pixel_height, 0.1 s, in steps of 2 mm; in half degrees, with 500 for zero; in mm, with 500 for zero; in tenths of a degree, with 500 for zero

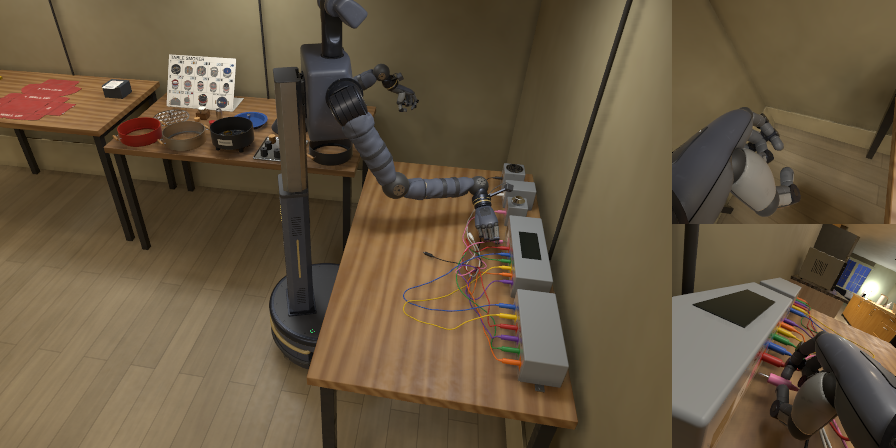R 547 1150 1405, 25 88 -41, -18 -38 -91, 1, tips 18 35 106, 19 56 108, 7 45 63, -10 43 56, -22 42 50. L 319 1008 2175, 18 94 -29, -84 0 -55, 12, tips 17 -27 107, 17 -66 108, 6 -44 74, -10 -40 66, -21 -39 60. Base. Camera 2032, -1 60 80, 100 1 0

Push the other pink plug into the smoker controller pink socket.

R497243441500500500499t501505497i501495497m500500500r500500500l500500500 L408111512500500500499i500500500m500500500r500500500l500500500 B500500500
